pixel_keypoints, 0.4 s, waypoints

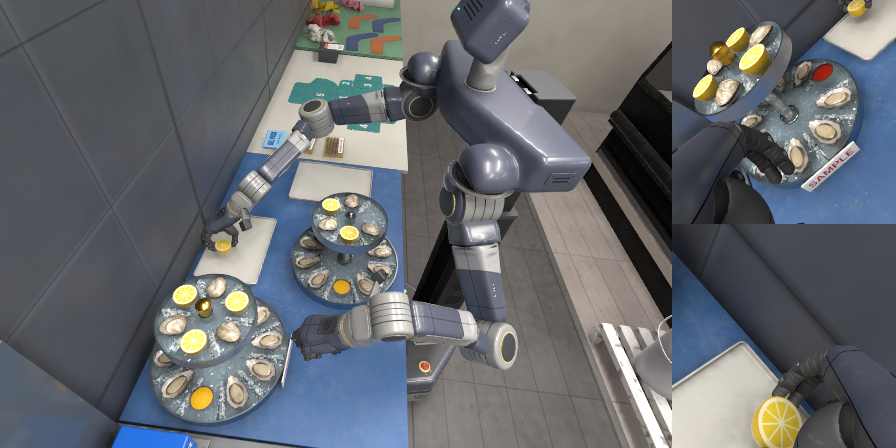R -340 62 1079, -7 68 73, -98 8 -17, 40, tips 15 18 124, 24 73 125, 6 74 125, -10 42 56, -22 42 51. L -32 255 751, -6 68 73, 97 22 -12, 43, tips 14 -18 124, 24 -76 125, 6 -76 126, -10 -40 66, -21 -39 59. Base. Camera 910, 6 -68 -73

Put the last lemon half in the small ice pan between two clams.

R417448431428491442414501431t500510498i499495499m500495499r500500500l500500500 L486638500500686500469673501t500499500i500500500m500500500r500500500l500500500 B500500500
